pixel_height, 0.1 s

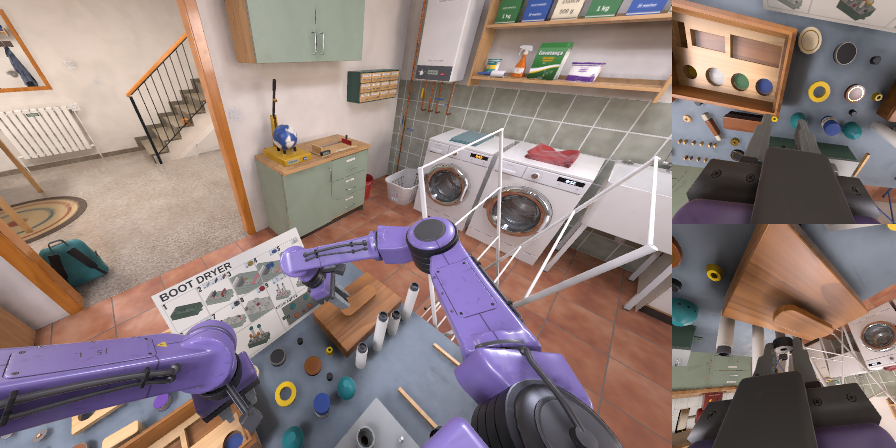R 23 607 433, 61 79 0, 1 -1 100, 25. L -192 567 162, 0 100 0, 77 1 63, 35. Base. Camera 746, 0 59 80, 100 0 0

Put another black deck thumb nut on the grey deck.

R339317154498545499475 L239403179
